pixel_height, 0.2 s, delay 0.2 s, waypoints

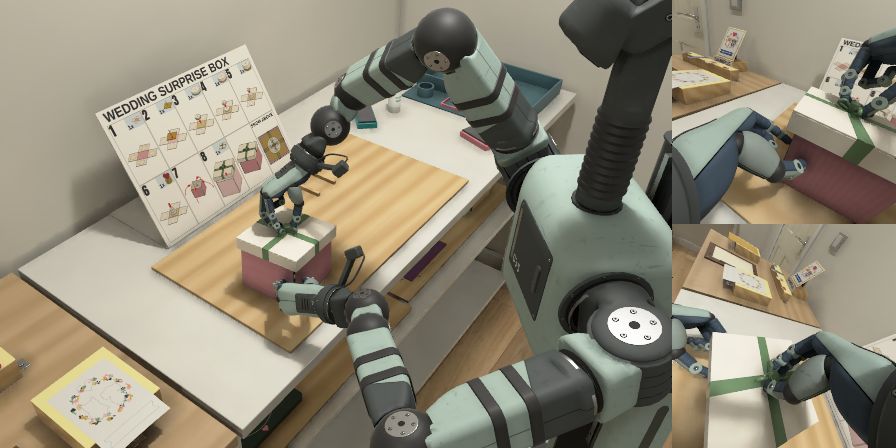R -91 739 929, 2 97 -26, -97 -4 -23, 14, tips 12 19 104, 20 45 106, 5 46 105, -8 36 47. L -71 808 853, -18 46 87, 98 0 20, 18, tips 13 -15 104, 13 -53 105, 5 -36 60, -9 -34 53. Base. Camera 880, 1 62 78, 100 -1 0

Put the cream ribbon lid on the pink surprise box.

R281229134510500502486t501517495i499493497m500492496r500499500 L290281072499501500498t501498500i499500500m500500501r500500500 B500500501
